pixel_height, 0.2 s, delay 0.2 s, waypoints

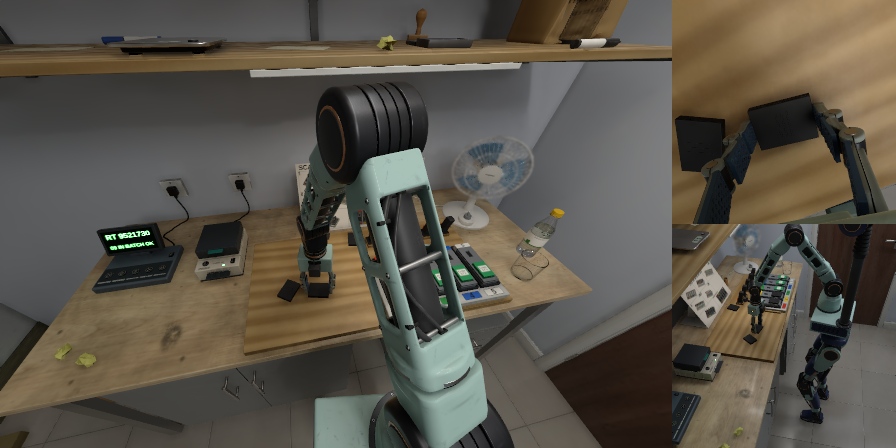R -58 656 417, 0 100 0, 100 0 -3, 67. Base. Camera 703, 0 67 75, 100 0 0

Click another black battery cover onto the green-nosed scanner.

R318283066500500500489 B500500500
